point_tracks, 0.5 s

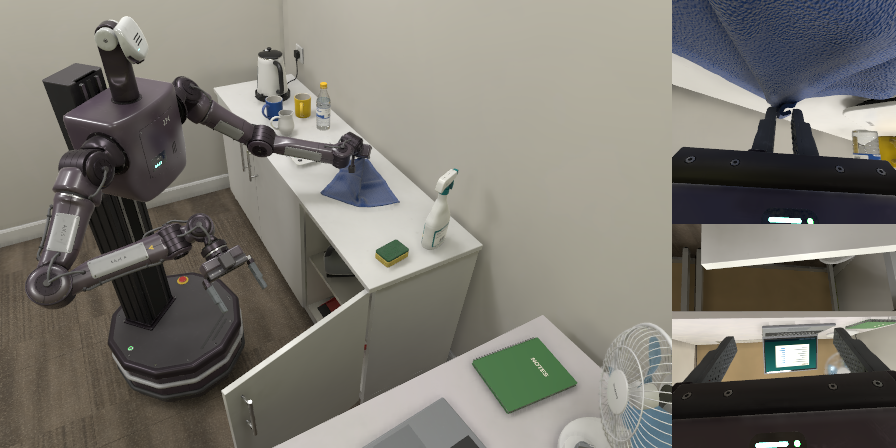R -236 184 1218, 55 83 -8, 73 -42 54, 110. L 100 -285 1960, 20 6 98, -96 -20 21, 16. Camera 1802, 2 -77 -64
0: (217.9, 255.5, 1.228)
1: (220.7, 308.2, 1.183)
2: (263.2, 282.4, 1.253)
10: (354.6, 147.4, 1.842)
11: (355.0, 153.0, 1.963)
12: (363.6, 154.5, 1.956)

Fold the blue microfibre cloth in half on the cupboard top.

10: (353.3, 145.6, 1.831)
11: (352.2, 151.0, 1.954)
12: (365.0, 153.4, 1.942)
